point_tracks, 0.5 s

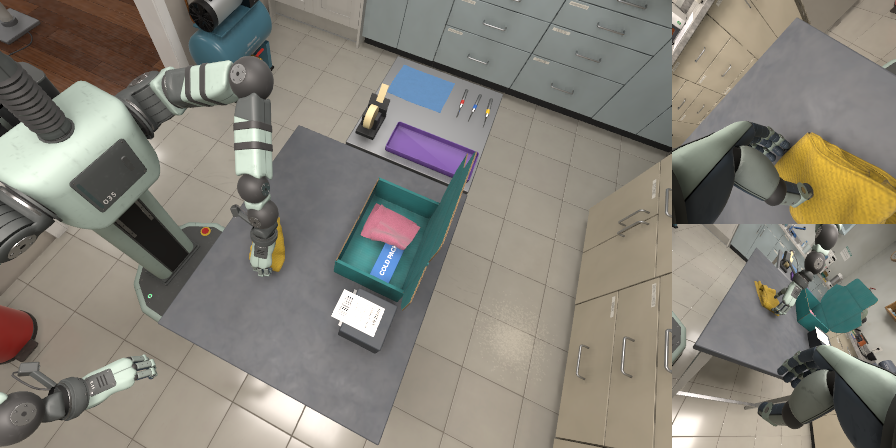R -411 306 690, -5 44 90, 82 -50 29, 40, tips 13 13 104, 17 66 105, 3 65 105, -10 66 102. L -197 89 940, 2 13 99, 23 -97 12, 50, tips 13 -7 105, 18 -70 105, 3 -70 105, -11 -71 102. Base. Camera 929, 5 -44 -89
0: (98.7, 370.5, 0.582)
1: (117.9, 382.7, 0.681)
2: (147.1, 364.3, 0.698)
3: (0.013, 0.013, 0.104)
4: (0.017, 0.066, 0.105)
5: (0.003, 0.065, 0.105)
6: (-0.010, 0.066, 0.102)
10: (252.4, 253.6, 0.821)
11: (267.1, 242.9, 0.945)
12: (260.7, 267.6, 0.936)
13: (0.013, -0.007, 0.105)
14: (0.018, -0.070, 0.105)
15: (0.003, -0.070, 0.105)
16: (-0.011, -0.071, 0.102)
base: (0.000, 0.000, 0.000)

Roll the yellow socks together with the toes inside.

0: (98.7, 370.3, 0.582)
1: (117.9, 382.5, 0.681)
2: (147.2, 364.1, 0.698)
10: (253.8, 256.4, 0.839)
11: (267.6, 247.3, 0.962)
12: (262.5, 267.3, 0.955)
13: (0.013, -0.019, 0.104)
14: (0.018, -0.064, 0.105)
15: (0.003, -0.067, 0.105)
16: (-0.011, -0.063, 0.102)
